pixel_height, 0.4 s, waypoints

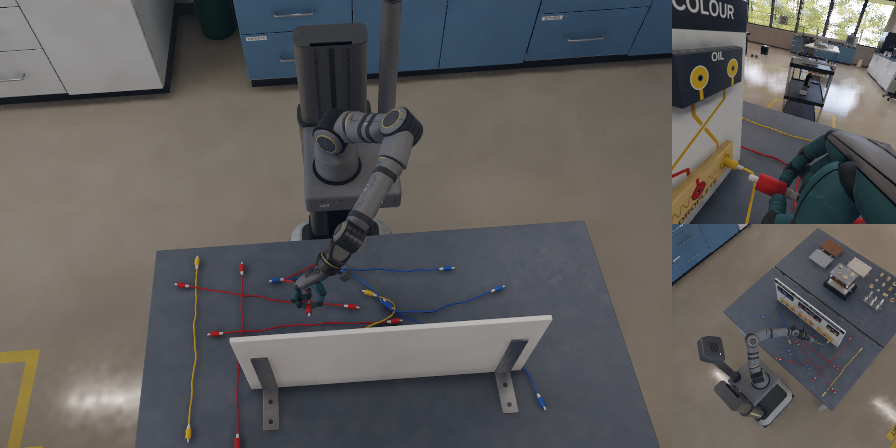R -117 1405 654, 0 83 -56, -100 0 1, 2, tips 14 28 90, 16 48 91, 5 38 53. Base. Camera 1574, -3 84 54, 100 3 0

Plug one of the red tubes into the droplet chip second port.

R301346080500500500498t502514493i502486491m500500500 B500500500
